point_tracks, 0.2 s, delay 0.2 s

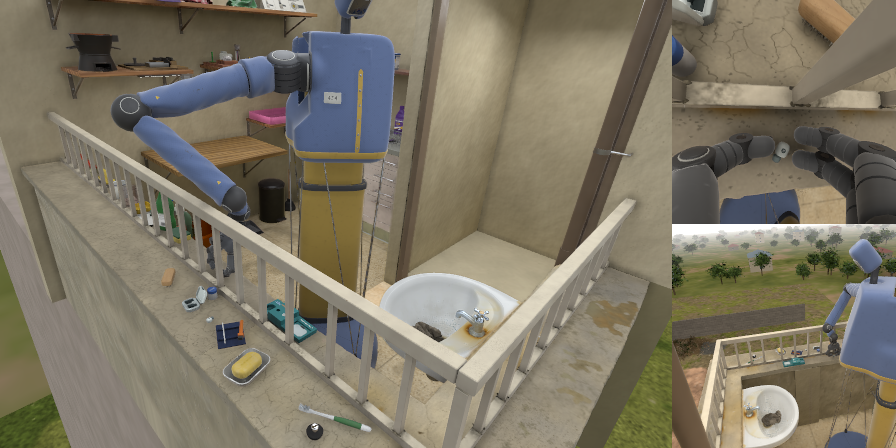R -454 180 1552, -39 86 33, -64 -51 57, 20, tips 0 -22 158, 15 21 160, -15 21 160. Base. Camera 1693, 5 -90 -43
0: (226.7, 243.4, 1.513)
1: (219.8, 272.8, 1.540)
2: (214.9, 266.8, 1.564)
3: (0.000, -0.022, 0.158)
4: (0.015, 0.021, 0.160)
5: (-0.015, 0.021, 0.160)
base: (0.000, 0.000, 0.000)

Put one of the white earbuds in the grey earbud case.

0: (226.3, 244.1, 1.516)
1: (219.5, 273.4, 1.544)
2: (214.6, 267.4, 1.567)
4: (0.015, 0.020, 0.160)
base: (0.000, 0.000, 0.001)
